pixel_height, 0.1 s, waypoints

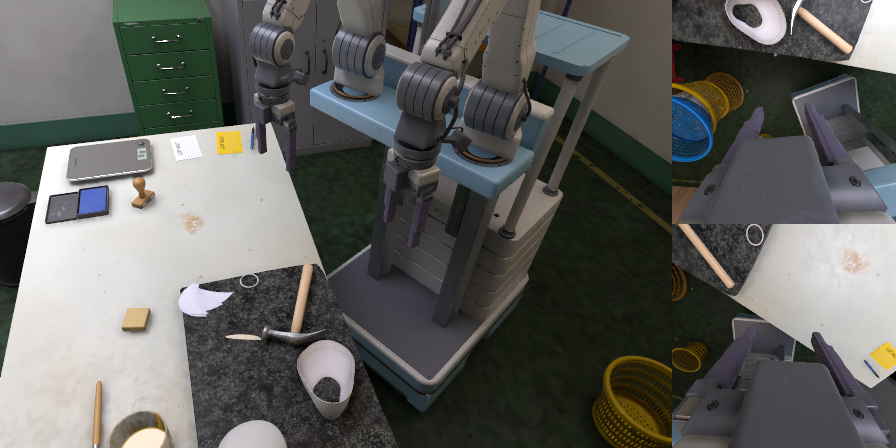R -98 582 867, 0 100 0, -72 0 69, 80. L 138 527 592, 1 100 0, -51 0 86, 59. Camera 815, 4 66 75, 100 -5 0

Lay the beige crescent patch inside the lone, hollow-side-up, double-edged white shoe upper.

R275155233 L368247248500510501493
